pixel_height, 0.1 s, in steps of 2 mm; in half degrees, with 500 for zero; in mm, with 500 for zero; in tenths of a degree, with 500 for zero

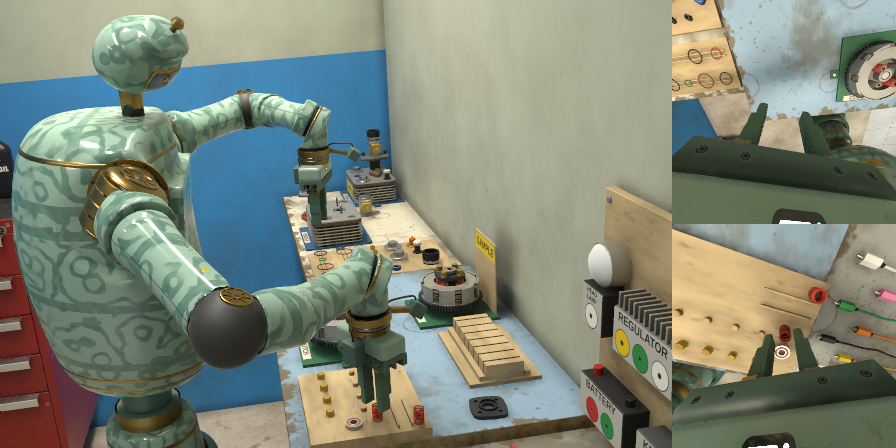R 16 621 1009, 1 100 -1, 62 -1 -79, 27. L -72 475 1527, 0 100 0, -21 0 -98, 45. Base. Camera 1519, -2 31 95, 100 7 0

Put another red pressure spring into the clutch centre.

R375401447500500500500 L318215522 B500500500
